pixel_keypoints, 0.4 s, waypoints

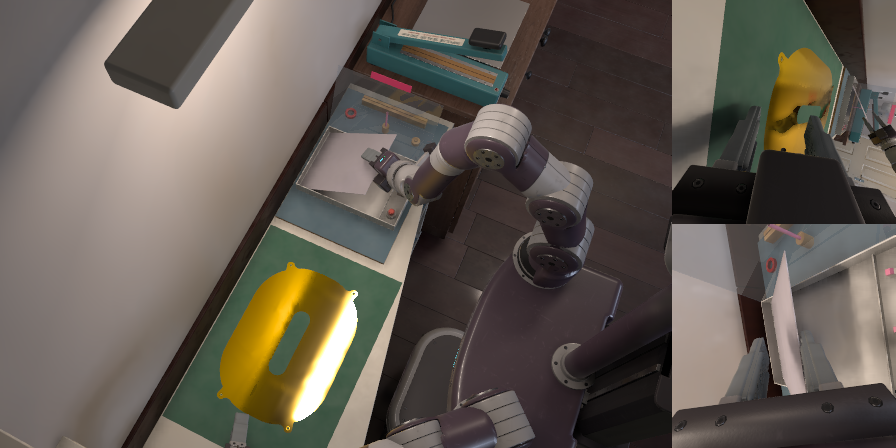R 89 -147 1478, -39 -33 86, 65 56 51, 36. L -200 422 1314, 0 -57 82, 24 -80 -55, 50. Base. Camera 1419, 0 -41 -91

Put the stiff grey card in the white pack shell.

R559431515533410524551431517 L395870500 B500500500
